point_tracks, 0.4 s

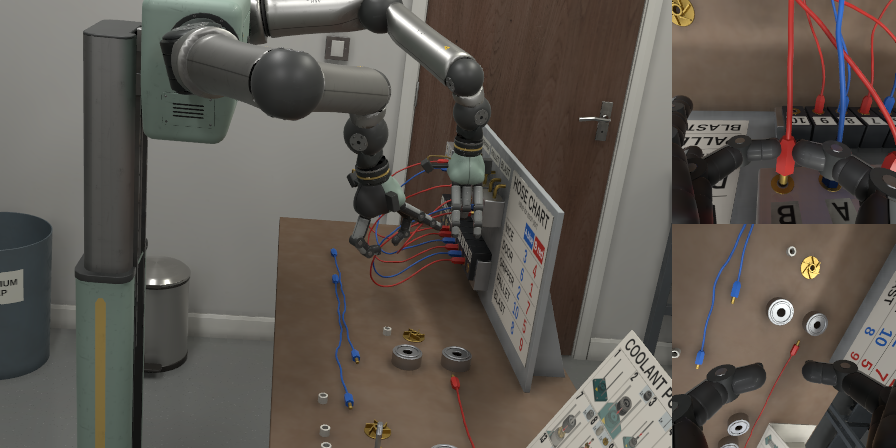R 94 46 1589, 18 86 48, 82 -40 40, 26, tips 0 -23 129, 23 101 131, 0 21 130, -23 103 129. L 269 -19 1870, -4 90 44, -2 -44 90, 7, tips 0 15 128, 23 -79 145, 0 -9 130, -23 -78 145. Base. Camera 818, 9 -94 -34
0: (375.6, 190.5, 1.532)
1: (375.9, 253.1, 1.580)
2: (396.1, 242.8, 1.598)
3: (0.000, -0.023, 0.129)
4: (0.023, 0.101, 0.131)
5: (0.000, 0.021, 0.130)
6: (-0.023, 0.103, 0.129)
10: (465.3, 162.5, 1.817)
11: (458.6, 211.4, 1.882)
12: (460.5, 216.9, 1.858)
13: (0.000, 0.015, 0.128)
14: (0.023, -0.079, 0.145)
15: (0.000, -0.009, 0.130)
16: (-0.023, -0.078, 0.145)
base: (0.000, 0.000, 0.000)

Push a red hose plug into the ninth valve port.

0: (375.7, 190.7, 1.531)
1: (376.1, 253.2, 1.580)
2: (396.1, 243.0, 1.598)
4: (0.023, 0.103, 0.129)
5: (0.000, 0.020, 0.130)
10: (469.8, 165.8, 1.820)
11: (463.3, 215.2, 1.882)
12: (464.7, 219.3, 1.864)
13: (0.000, 0.001, 0.119)
15: (0.000, 0.014, 0.111)
